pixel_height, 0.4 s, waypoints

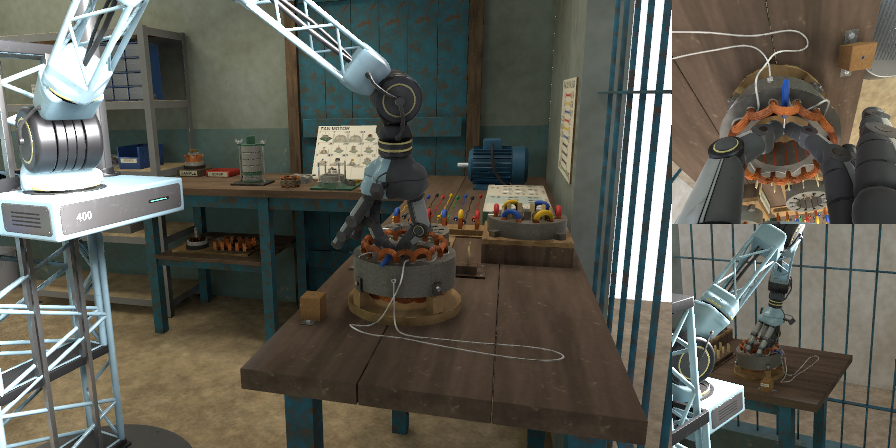R 105 272 1003, 2 99 17, -88 -7 47, 0, tips 0 -12 175, 30 108 171, 0 10 177, -30 98 175. Base. Camera 406, -1 22 98, 100 3 0

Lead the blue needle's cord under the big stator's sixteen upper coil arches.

R392245136506500498500t500500499i500500499m500499500r500500500 B500500500
